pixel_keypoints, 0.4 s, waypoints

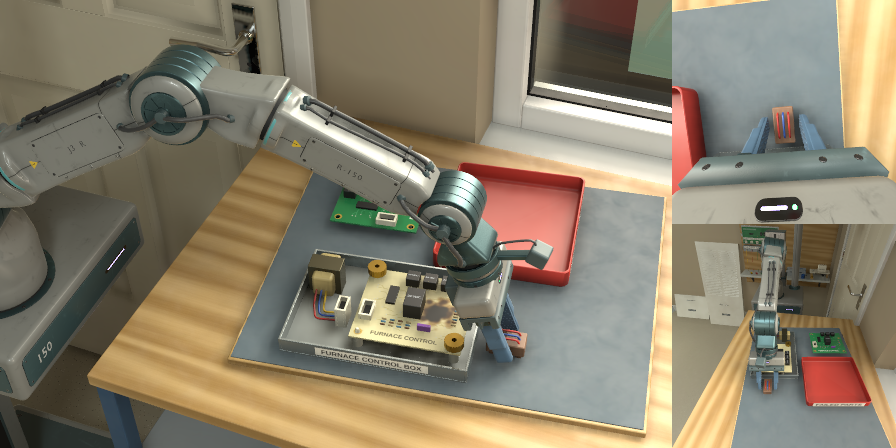R 220 148 1447, 37 75 55, -27 65 -71, 43. Base. Camera 1122, -5 -74 -67

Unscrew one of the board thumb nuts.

R640556492671631492663684492 B500500500
